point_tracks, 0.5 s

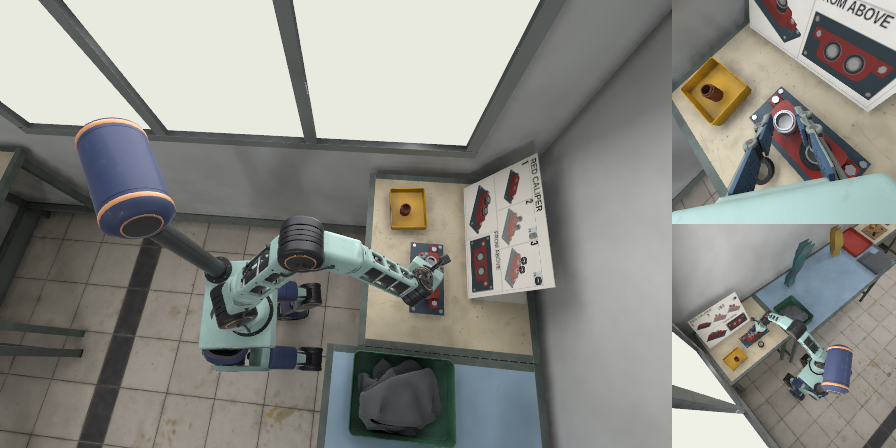R 312 124 1135, 40 -15 91, 79 56 -25, 37. Camera 1212, -5 -37 -93
0: (424.3, 271.0, 1.026)
1: (422.7, 255.7, 1.142)
2: (437.7, 265.9, 1.128)

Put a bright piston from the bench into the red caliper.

0: (423.2, 272.2, 1.038)
1: (423.3, 258.0, 1.153)
2: (435.2, 266.1, 1.141)
